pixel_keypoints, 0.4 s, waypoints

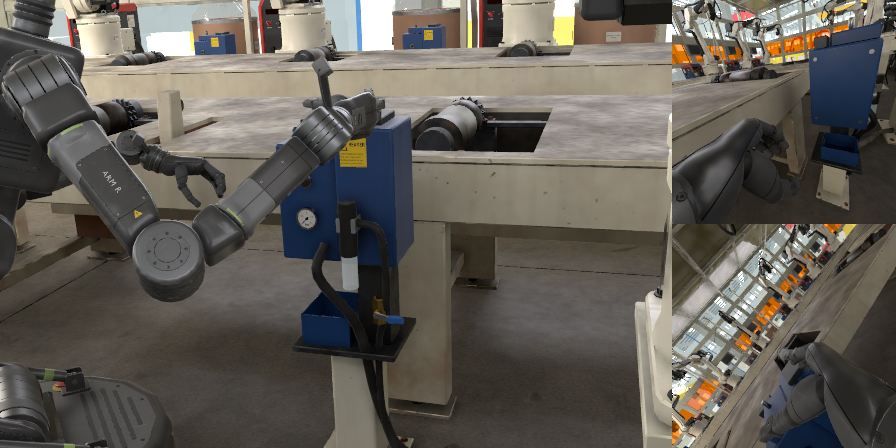R 7 -226 1368, -35 -30 89, 94 -18 30, 96, tips 15 -12 123, 21 106 124, 4 106 125, -13 107 122, -28 104 102. L -303 -65 1789, 48 86 -15, -86 44 -24, 44, tips 15 -18 124, 21 -77 125, 4 -76 125, -12 -77 122, -28 -79 109. Camera 1059, -5 -95 -30

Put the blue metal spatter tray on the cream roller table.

R528329500473319500532307500 L383451471391531487417511470t499500500i500500500m500501499r500500500l500500500
